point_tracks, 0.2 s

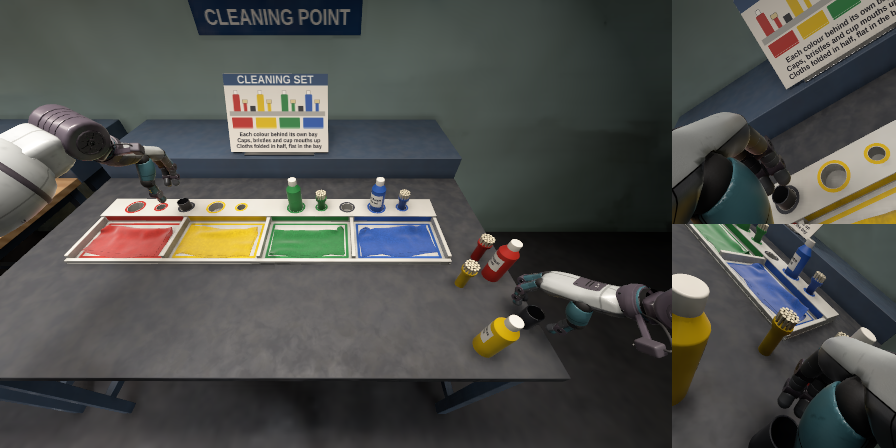R 490 215 586, 0 70 72, -44 -64 63, 60, tips 21 18 153, 30 98 154, 5 98 154. L -497 -105 704, 0 70 72, 8 71 -70, 56, tips 21 -20 153, 30 -96 154, 5 -96 155. Base. Head 0 46. Camera 636, 0 -70 -72
0: (570.0, 286.2, 0.500)
1: (552.2, 326.1, 0.561)
2: (520.6, 297.5, 0.611)
3: (0.021, 0.018, 0.153)
4: (0.030, 0.098, 0.154)
5: (0.005, 0.098, 0.154)
10: (142.0, 149.9, 0.618)
11: (160.2, 195.6, 0.678)
12: (170.7, 179.7, 0.731)
13: (0.021, -0.020, 0.153)
14: (0.030, -0.096, 0.154)
15: (0.005, -0.096, 0.155)
base: (0.000, 0.000, 0.000)
head: (-0.001, 0.799)

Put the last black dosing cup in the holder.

0: (568.0, 287.7, 0.504)
1: (550.6, 327.2, 0.565)
2: (519.3, 298.6, 0.615)
4: (0.030, 0.097, 0.154)
10: (142.2, 149.8, 0.618)
11: (160.3, 195.5, 0.678)
12: (170.9, 179.7, 0.731)
13: (0.021, -0.019, 0.153)
15: (0.005, -0.096, 0.154)
head: (0.001, 0.799)
